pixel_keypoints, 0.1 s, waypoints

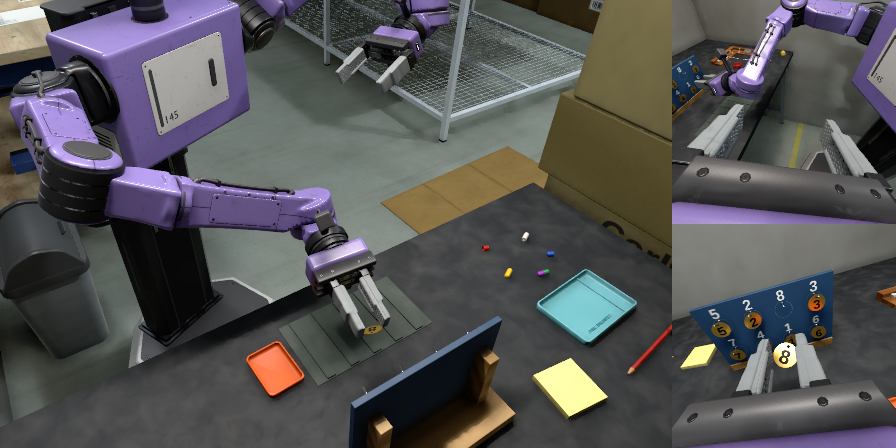R 48 138 736, 43 74 -51, -90 31 -31, 29. L 49 -268 958, -64 72 -28, -69 -36 63, 94. Camera 1554, 1 -76 -65

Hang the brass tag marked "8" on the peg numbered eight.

R503593458564668433536691428 L564223500
